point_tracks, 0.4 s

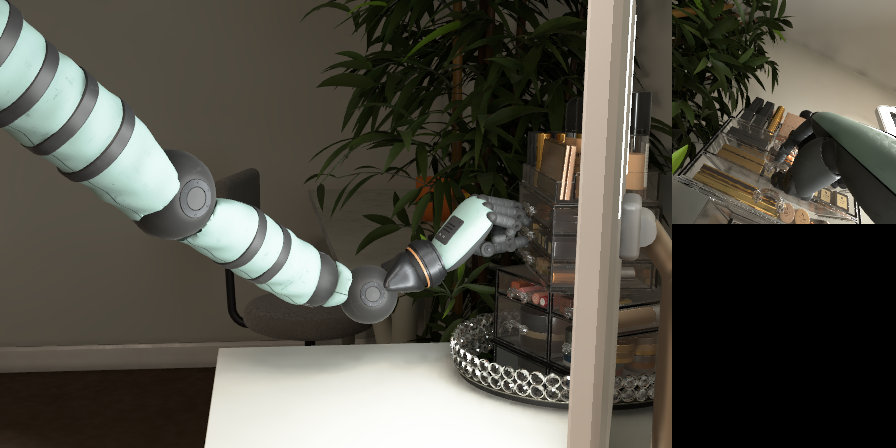R 254 9 1201, 93 15 33, 22 -96 -19, 3, tips 15 33 124, 22 59 125, 5 44 74, -11 40 66, -27 37 59. Camera 1144, 0 -99 -17
0: (443.0, 216.7, 1.161)
1: (518.9, 238.1, 1.203)
2: (523.3, 221.8, 1.199)
3: (0.015, 0.033, 0.124)
4: (0.022, 0.059, 0.125)
5: (0.005, 0.044, 0.074)
6: (-0.011, 0.040, 0.066)
7: (-0.027, 0.037, 0.059)

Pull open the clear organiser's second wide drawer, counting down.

0: (444.1, 217.2, 1.161)
1: (520.4, 237.8, 1.202)
2: (524.2, 223.8, 1.199)
3: (0.015, 0.039, 0.124)
4: (0.022, 0.055, 0.125)
